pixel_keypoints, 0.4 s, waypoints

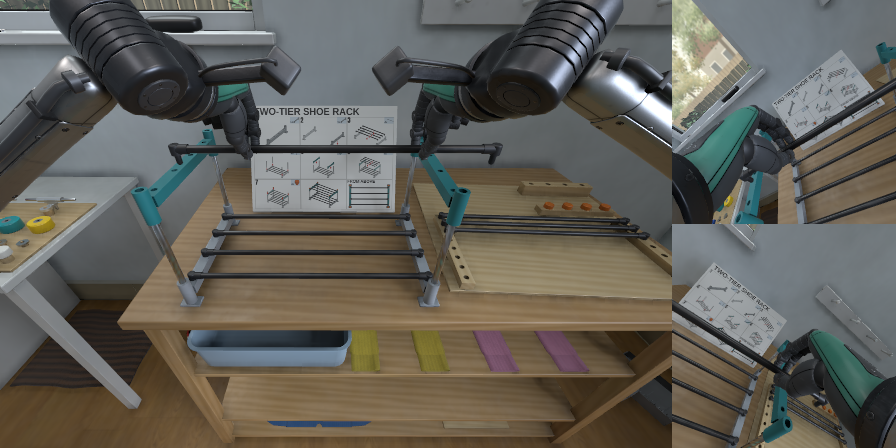R 130 -116 413, 0 48 88, -1 -88 48, 7, tips 15 35 124, 25 57 126, 6 57 125, -10 43 56, -22 42 51. L -131 -117 414, 0 48 88, 0 88 -48, 7, tips 15 -35 124, 23 -56 125, 6 -57 125, -10 -43 56, -22 -42 51. Base. Head 0 27. Camera 471, 0 -80 -60

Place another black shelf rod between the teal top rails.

R618265505589389507587374500t500517494i497489496m500493497r500500500l501499501 L384264503412389507414374499t501483494i499507497m499508496r500501500l500500500 B490545500
